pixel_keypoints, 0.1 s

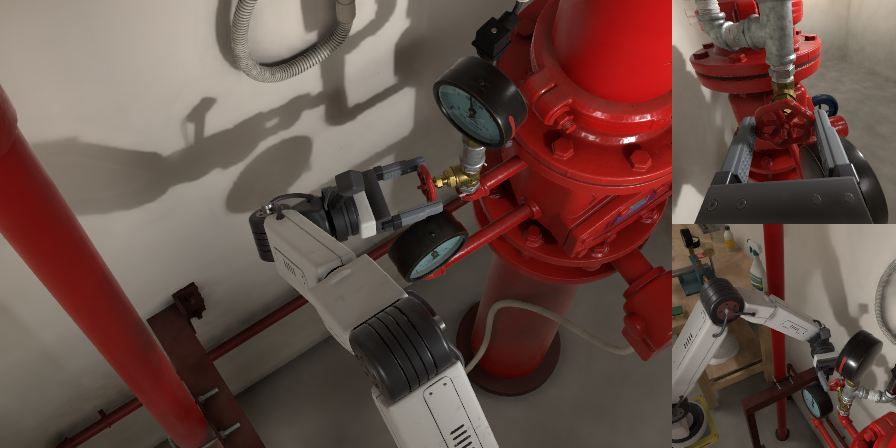R 107 -46 1366, 95 -30 8, 31 86 -41, 51. Camera 2429, -3 -38 -92

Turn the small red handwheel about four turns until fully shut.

R493485499578407491594477508
